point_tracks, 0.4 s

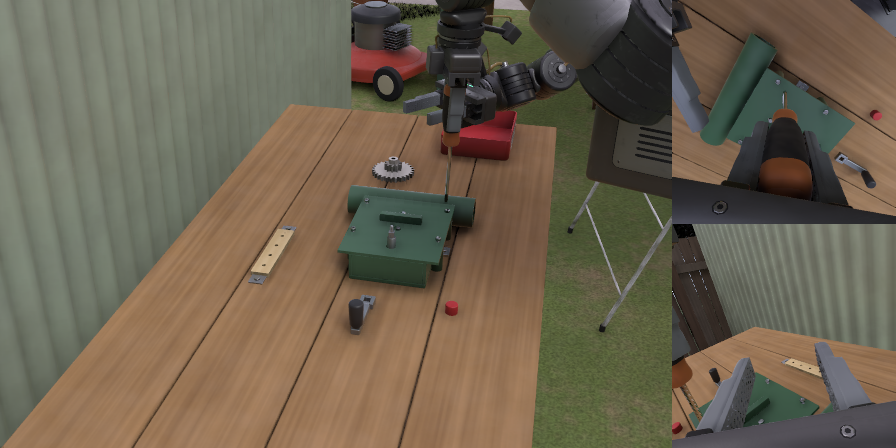R 146 -190 1410, -84 28 -47, -55 -41 73, 54. L 180 -164 1298, -3 87 49, 8 49 -87, 29. Base. Camera 721, -1 -87 -49
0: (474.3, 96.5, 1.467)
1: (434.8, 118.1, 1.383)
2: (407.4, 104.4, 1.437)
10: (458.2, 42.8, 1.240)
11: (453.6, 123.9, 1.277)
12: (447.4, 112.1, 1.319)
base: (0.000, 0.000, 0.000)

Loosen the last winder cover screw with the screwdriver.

0: (474.2, 96.6, 1.466)
1: (434.7, 118.2, 1.383)
2: (407.3, 104.6, 1.437)
10: (458.9, 40.4, 1.249)
11: (448.7, 116.5, 1.303)
12: (454.2, 112.3, 1.318)
